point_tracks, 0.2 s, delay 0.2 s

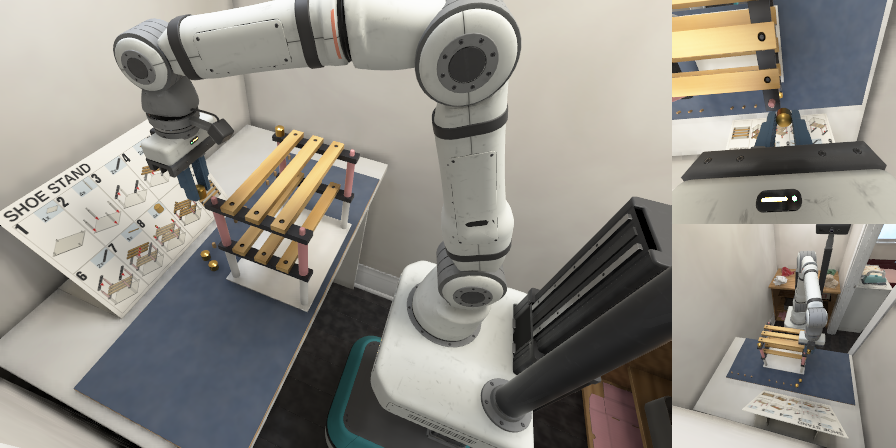R -245 -63 580, -7 67 74, -37 67 -64, 21. Base. Camera 1572, 6 -67 -74
0: (177.4, 127.4, 0.492)
1: (204.2, 180.6, 0.594)
2: (189.3, 194.6, 0.567)
base: (0.000, 0.000, 0.000)

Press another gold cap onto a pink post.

0: (190.5, 122.6, 0.501)
1: (211.5, 179.0, 0.596)
2: (204.6, 185.6, 0.583)
